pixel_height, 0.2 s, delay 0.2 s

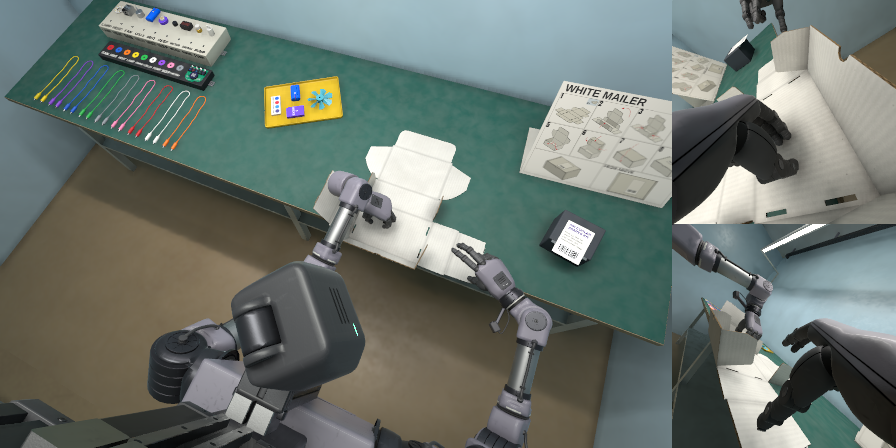R 265 1025 285, -42 68 60, -39 -73 56, 96, tips 15 -12 123, 26 105 124, 5 107 125, -11 40 66, -27 37 59. L 27 1091 451, -2 100 1, -97 -2 23, 30, tips 15 -24 124, 22 -69 126, 5 -69 126, -11 -40 66, -27 -37 59. Base. Camera 1109, -9 92 38, 99 10 0

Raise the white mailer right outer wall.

R471274041504500504500t500501500i500500500m500499500r500500500l500500500 L376224003500499503505t500499500i501490502m500501500r500500500l500500500 B500500500
